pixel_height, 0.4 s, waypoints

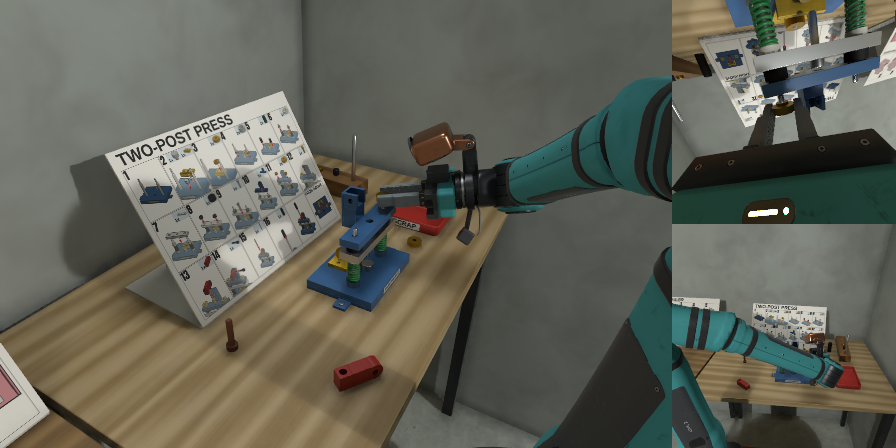R 94 385 752, -95 21 22, -22 0 -98, 27. Camera 530, 1 51 86, 100 -1 0

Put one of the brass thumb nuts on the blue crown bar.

R384199137500500500474
